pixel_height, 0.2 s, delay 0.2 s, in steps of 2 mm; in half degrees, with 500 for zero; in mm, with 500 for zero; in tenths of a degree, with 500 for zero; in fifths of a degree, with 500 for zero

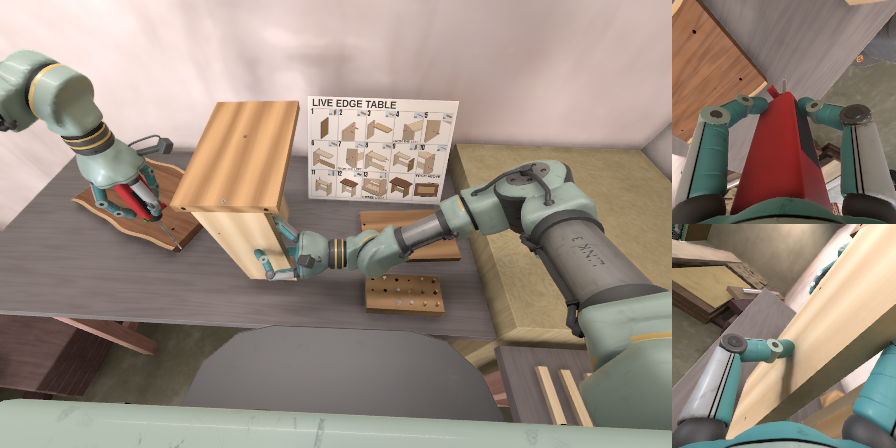R -163 471 279, -100 1 0, 0 -15 99, 88, tips 0 4 131, 69 36 139, -67 31 146. L -385 425 368, 0 100 0, 84 0 -54, 39, tips 0 25 145, 22 -15 146, -28 -12 146. Base. Head 2 53. Camera 1525, 0 80 60, 100 0 0

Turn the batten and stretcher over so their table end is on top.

R255255521500507504506t500518481i503480497m504495501 L146204551500500500485t499468480i461523470m546525465 B500500500
